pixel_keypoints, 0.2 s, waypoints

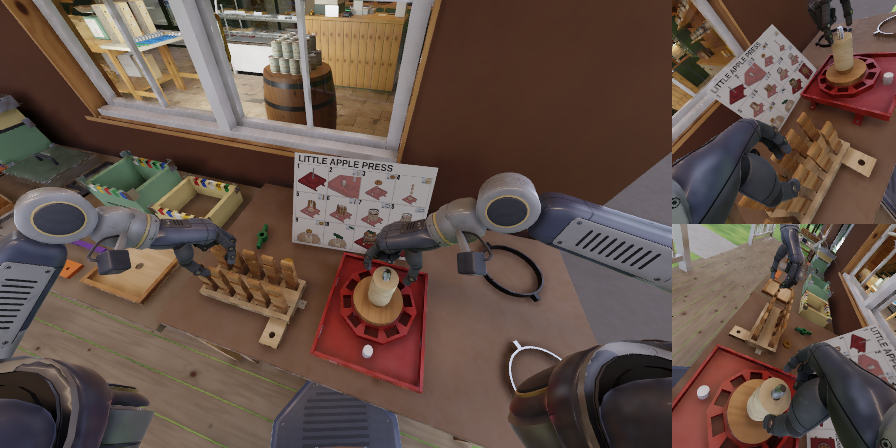R 105 98 458, -7 76 65, -91 -32 27, 44, tips 15 6 125, 15 88 126, 6 43 73, -10 41 63, -21 39 56. L -254 85 478, 8 72 69, -73 51 -45, 36, tips 15 -21 125, 24 -72 125, 6 -72 125, -10 -40 66, -22 -39 60. Base. Camera 640, 0 -65 -76

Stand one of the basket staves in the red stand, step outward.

R568495467567573471536555472t500499500i500500500m500500501r500500502l500500501 L358507533377572539394552533t500495499i499503499m500503499r500500500l500500500 B500500500
